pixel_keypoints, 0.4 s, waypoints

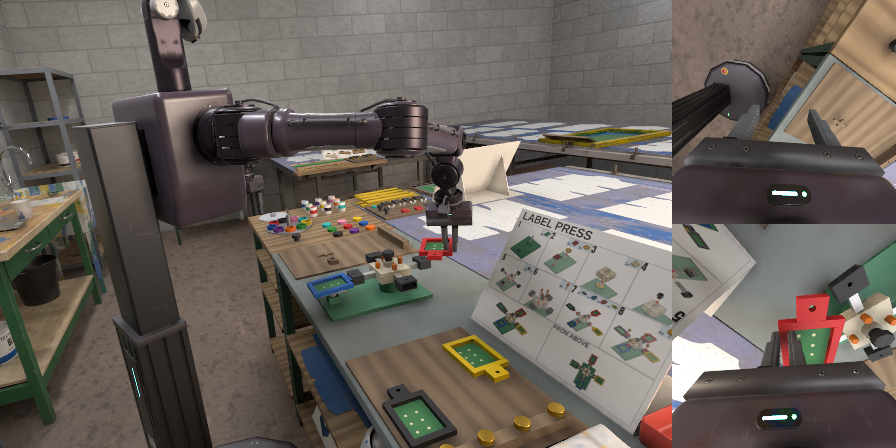R 300 60 1113, 15 89 43, -95 1 30, 11. L -291 -38 1450, 9 95 30, 70 -27 66, 70. Base. Camera 575, -9 -95 -29

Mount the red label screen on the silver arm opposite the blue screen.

R610465593619524577613522583 L409430500426477502402488498 B500500501
